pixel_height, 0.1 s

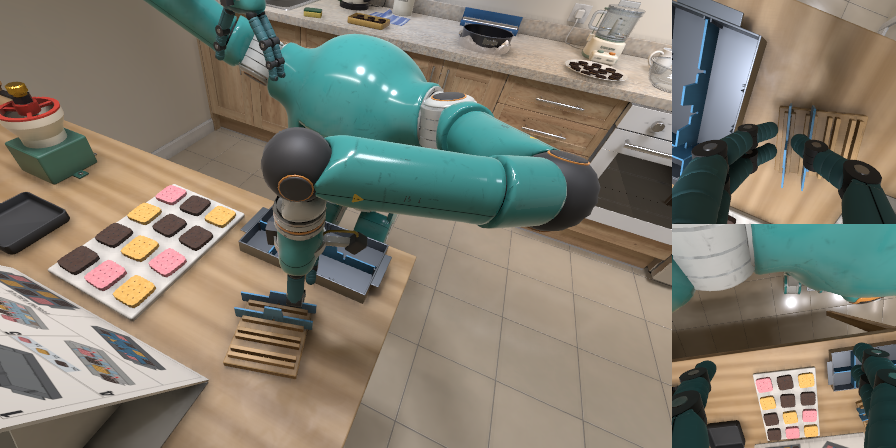R -157 245 709, 0 100 0, 86 0 -51, 126, tips 0 -75 146, 12 74 147, -12 74 147. L -16 423 304, 2 99 11, -11 11 -99, 12, tips 0 15 145, 12 -14 147, -12 -14 147. Base. Camera 510, 6 69 72, 100 -8 0

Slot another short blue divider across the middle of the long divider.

R247061264 L300284084500503500499t500500500i500500500m500500500 B500500500
